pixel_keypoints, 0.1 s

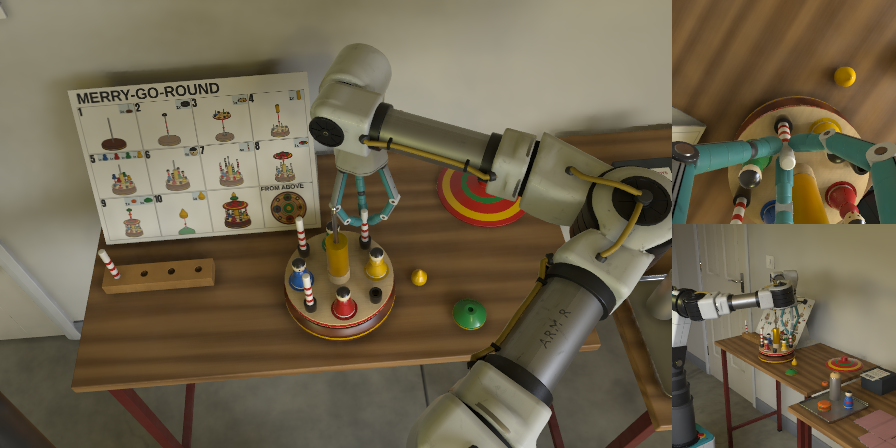R 47 -13 1034, 7 60 80, 10 79 -61, 7, tips 0 -8 199, 9 6 199, -9 5 199. Base. Camera 979, -4 -58 -81

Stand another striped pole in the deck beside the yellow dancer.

R524416501526480499528495502t500507498i488494495m512495495 B500500500
